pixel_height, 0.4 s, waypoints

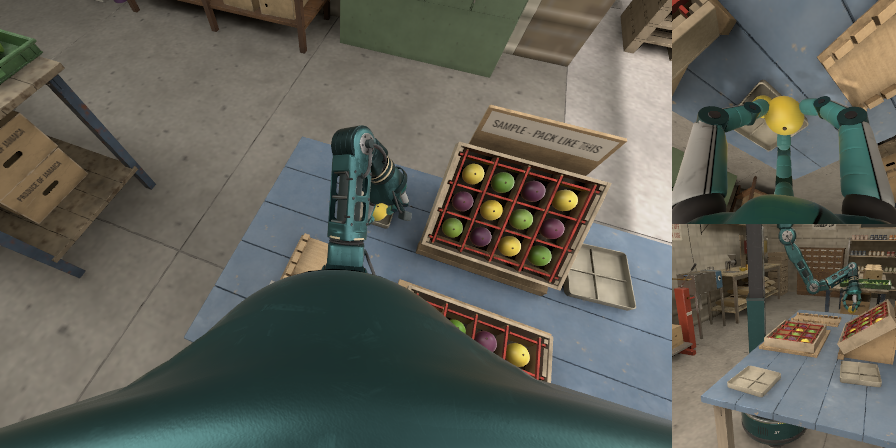R 104 659 392, 1 100 3, -100 0 9, 42, tips 0 -29 152, 26 15 151, -25 15 152. Base. Camera 799, 0 88 47, 100 0 0

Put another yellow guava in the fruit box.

R408260138497501500486t500514495i482490492m519489491 B500500500
